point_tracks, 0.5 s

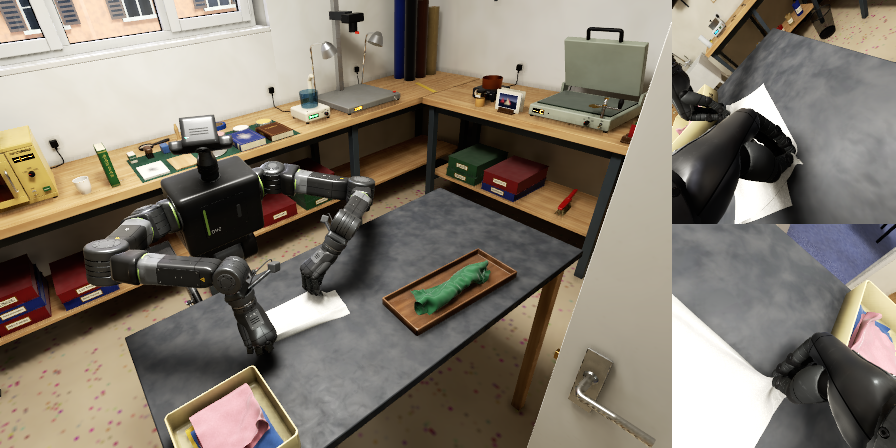R -179 301 1023, -6 63 78, 59 65 -48, 0, tips 19 44 124, 23 54 127, 8 49 126, -12 47 121, -27 49 109. L -61 191 1200, 6 85 52, 89 -28 36, 0, tips 16 -45 122, 24 -53 125, 4 -52 125, -13 -48 121, -28 -49 109. Base. Camera 823, -8 -84 -54
0: (261.3, 320.0, 0.930)
1: (263.2, 337.5, 1.028)
2: (267.2, 343.7, 1.019)
3: (0.019, 0.044, 0.124)
4: (0.023, 0.054, 0.127)
5: (0.008, 0.049, 0.126)
6: (-0.012, 0.047, 0.121)
7: (-0.027, 0.049, 0.109)
10: (310.8, 254.1, 1.138)
11: (317.5, 285.5, 1.204)
12: (311.5, 287.7, 1.196)
13: (0.016, -0.045, 0.122)
14: (0.024, -0.053, 0.125)
15: (0.004, -0.052, 0.125)
16: (-0.013, -0.048, 0.121)
17: (-0.028, -0.049, 0.109)
base: (0.000, 0.000, 0.000)

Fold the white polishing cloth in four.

0: (261.2, 320.1, 0.930)
1: (263.2, 337.6, 1.028)
2: (267.1, 343.8, 1.019)
3: (0.019, 0.076, 0.106)
4: (0.018, 0.028, 0.115)
5: (0.005, 0.037, 0.119)
10: (313.5, 249.3, 1.123)
11: (320.2, 281.4, 1.189)
12: (314.0, 283.4, 1.182)
13: (0.019, -0.073, 0.107)
14: (0.019, -0.036, 0.117)
15: (0.005, -0.043, 0.120)
17: (-0.027, -0.049, 0.109)
